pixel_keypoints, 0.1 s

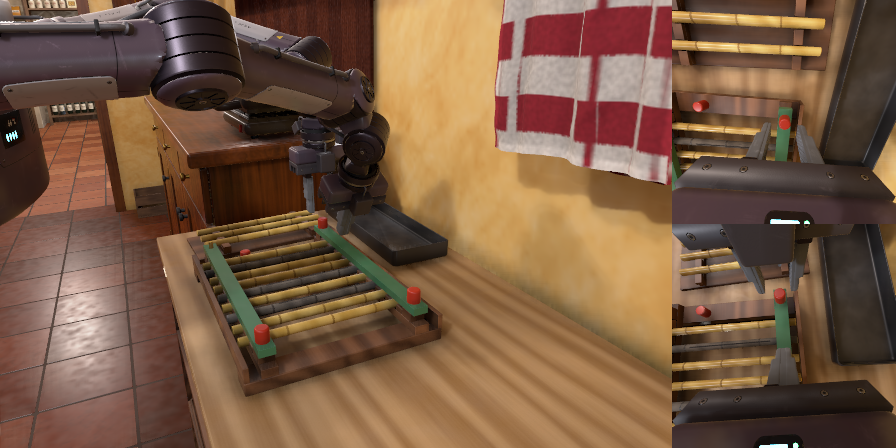R 14 6 945, -16 68 72, 91 -17 37, 0. L -30 -40 1029, 3 93 35, 92 -17 37, 36. Base. Camera 430, -3 -94 -35

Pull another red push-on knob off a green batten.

R519445507500517506512513508 L483398508 B500500500
